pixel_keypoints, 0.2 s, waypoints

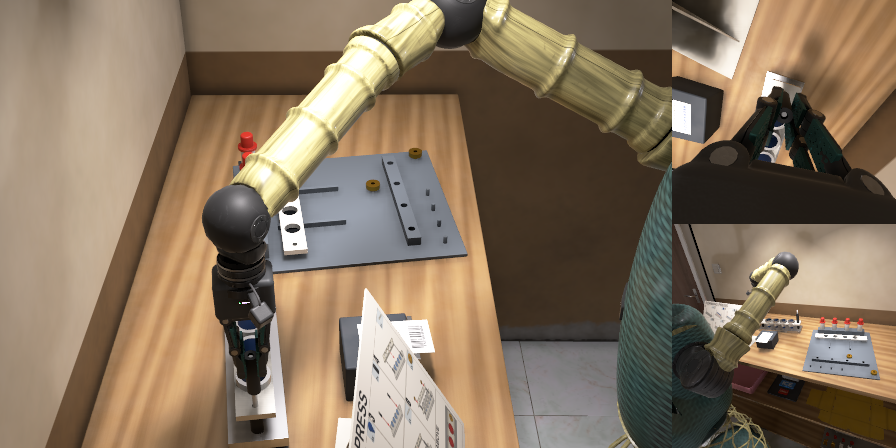R -120 187 1313, 3 84 54, -99 9 -8, 15. Base. Camera 1088, -2 -81 -59

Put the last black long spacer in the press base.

R408614512423713511408715512 B500500500
